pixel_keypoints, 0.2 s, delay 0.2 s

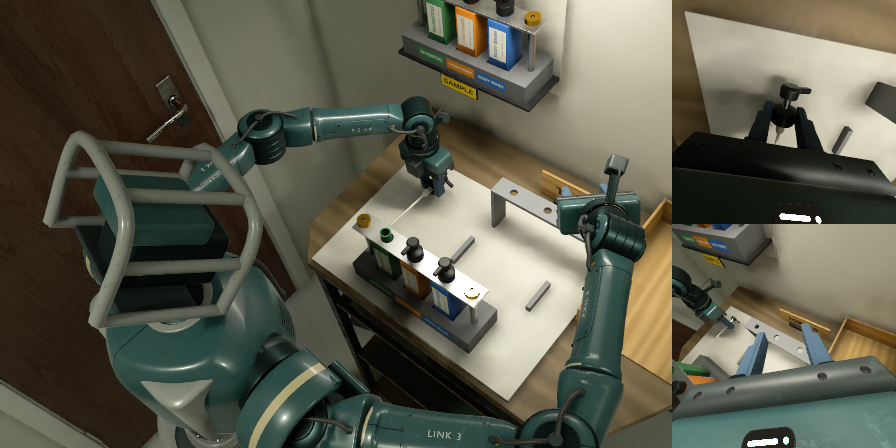R 404 -50 1078, 15 -35 92, 98 -8 -19, 48. L 210 -82 1440, 25 60 76, 64 48 -60, 31. Base. Camera 1203, -20 -57 -80

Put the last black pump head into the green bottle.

R761490500 L567379464588443466575431464 B500500500
